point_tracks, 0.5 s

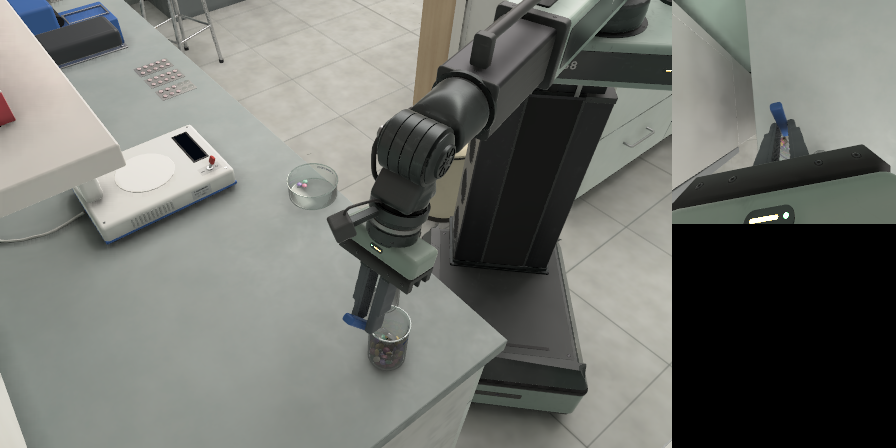R 42 124 727, -17 80 57, -71 -50 50, 15. Camera 767, -1 -69 -72
0: (386.4, 246.2, 0.658)
1: (376.0, 323.8, 0.718)
2: (357.0, 308.5, 0.736)

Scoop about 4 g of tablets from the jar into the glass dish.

0: (395.2, 238.3, 0.663)
1: (386.8, 318.6, 0.717)
2: (372.7, 313.4, 0.723)
